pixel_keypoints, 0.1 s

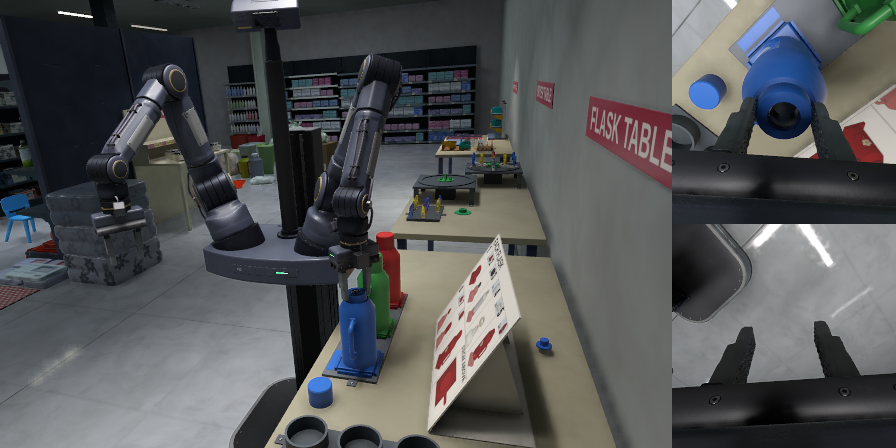R -523 83 1111, 6 95 30, -80 23 -55, 53. L 48 164 1067, 6 95 30, 90 -18 40, 49. Base. Camera 690, -6 -95 -30

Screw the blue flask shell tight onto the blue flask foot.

R282480500 L517530500533593502504606497
